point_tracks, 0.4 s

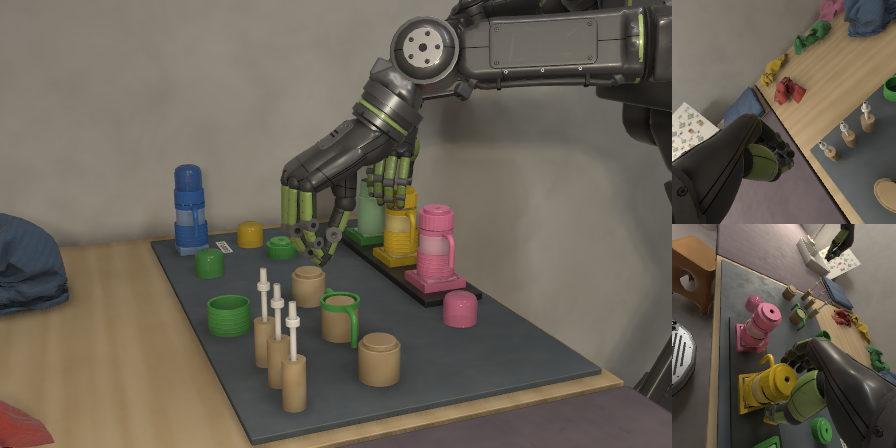R 113 -50 1357, 0 95 30, -27 29 -92, 64, tips 15 7 124, 21 86 125, 4 87 126, -13 86 122, -27 89 109. L -16 25 819, 0 96 29, 98 -6 18, 0, tips 15 -41 124, 22 -51 126, 4 -50 125, -12 -51 121, -28 -53 110. Base. Camera 470, -1 -96 -28
0: (402.8, 124.4, 1.321)
1: (405.4, 187.6, 1.396)
2: (395.8, 200.2, 1.318)
3: (0.015, 0.007, 0.124)
4: (0.021, 0.086, 0.125)
5: (0.004, 0.087, 0.126)
6: (-0.013, 0.086, 0.122)
7: (-0.027, 0.089, 0.109)
10: (318.5, 132.6, 0.785)
11: (329.0, 246.8, 0.821)
12: (309.9, 247.9, 0.818)
13: (0.015, -0.041, 0.124)
14: (0.022, -0.051, 0.126)
15: (0.004, -0.050, 0.125)
16: (-0.012, -0.051, 0.121)
17: (-0.028, -0.053, 0.110)
base: (0.000, 0.000, 0.000)

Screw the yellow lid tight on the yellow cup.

0: (403.6, 124.3, 1.321)
1: (389.6, 188.2, 1.392)
2: (414.1, 199.7, 1.320)
10: (318.3, 132.8, 0.785)
11: (329.0, 246.9, 0.821)
12: (309.7, 248.1, 0.817)
13: (0.015, -0.045, 0.123)
14: (0.021, -0.048, 0.125)
16: (-0.012, -0.051, 0.122)
